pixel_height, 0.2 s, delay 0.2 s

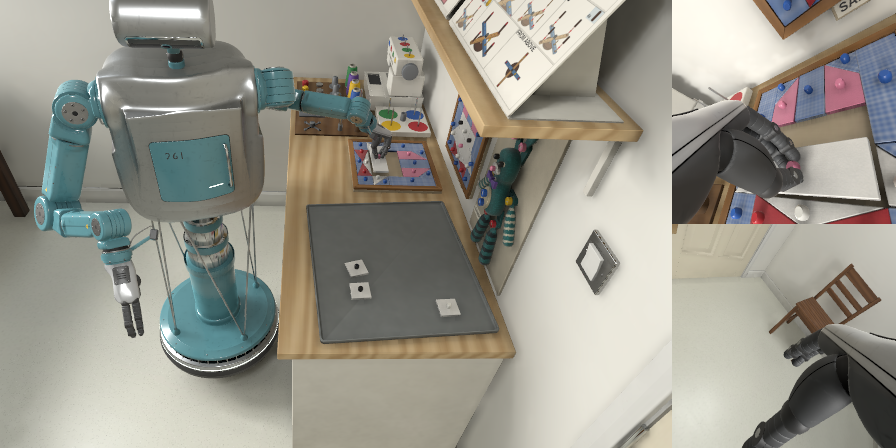R -420 940 694, 0 100 0, 30 0 -95, 96, tips 15 -12 123, 21 106 124, 4 106 125. L 212 934 1417, 0 100 0, -80 0 -60, 6, tips 15 -35 124, 24 -56 126, 7 -56 125. Base. Camera 986, 4 67 74, 100 -6 0

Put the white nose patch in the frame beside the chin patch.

R137311047 L377157036500502500494t500493498i499503499m500502499 B500500500
